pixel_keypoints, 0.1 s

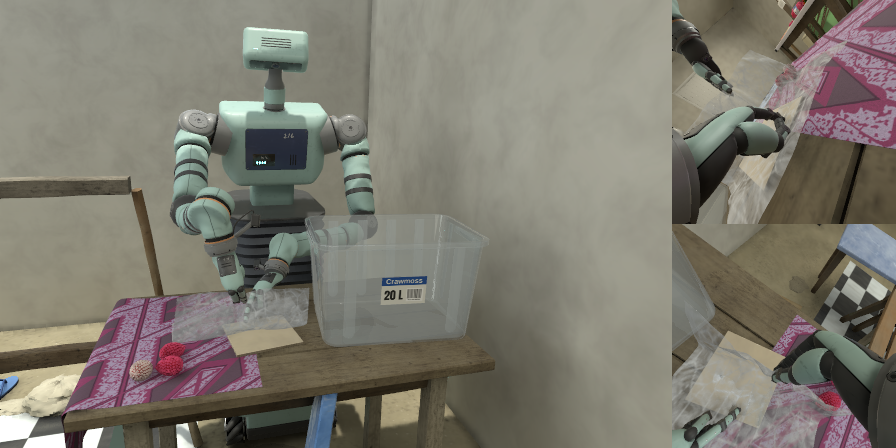R -198 156 963, 9 65 75, 20 73 -66, 0, tips 11 36 105, 14 45 106, 5 38 53. L -189 233 1129, -6 100 -5, 27 6 96, 0, tips 28 -66 79, 24 -93 102, 5 -34 53. Camera 1109, 2 -97 -24

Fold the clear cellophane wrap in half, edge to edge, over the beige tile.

R392558500406600502407615498t503515495i503485494m500500500 L427564498t500500500i500500500m500500500
